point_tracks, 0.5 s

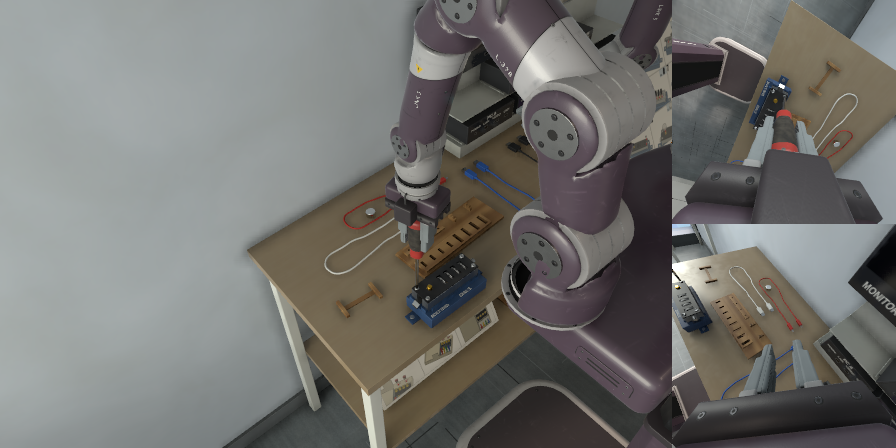R 394 -218 1136, -65 43 62, -17 -88 44, 26. L 141 24 959, 10 67 73, -79 -39 47, 30. Base. Camera 940, -11 -68 -73
0: (580.5, 82.4, 1.062)
1: (529.9, 125.9, 1.126)
2: (522.7, 108.1, 1.147)
10: (416.6, 186.8, 0.871)
11: (404.1, 230.9, 0.970)
12: (428.7, 242.6, 0.947)
base: (0.000, 0.000, 0.000)

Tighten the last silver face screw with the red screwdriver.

0: (580.2, 82.4, 1.062)
1: (529.7, 125.9, 1.126)
2: (522.5, 108.0, 1.147)
10: (416.6, 188.4, 0.873)
11: (413.1, 234.3, 0.968)
12: (419.1, 241.9, 0.955)
